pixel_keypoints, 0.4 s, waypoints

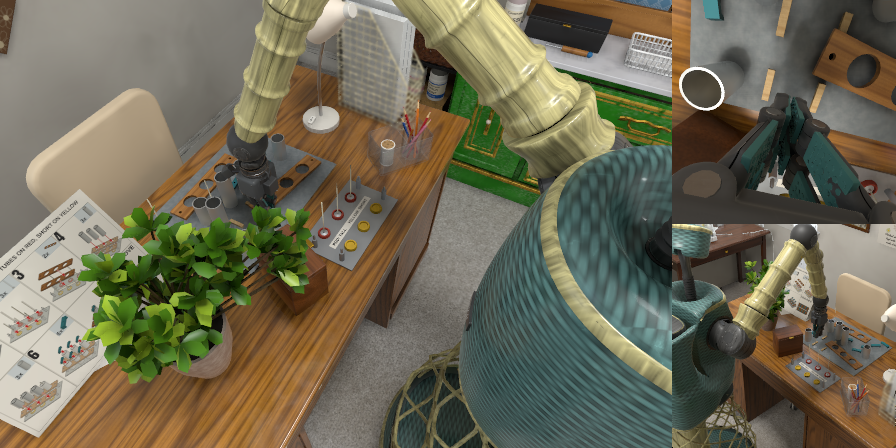R -180 -37 1078, 3 60 80, 51 -70 50, 2. Base. Camera 942, -3 -59 -80

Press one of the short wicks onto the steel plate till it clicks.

R430378425436438434439432430 B500500500
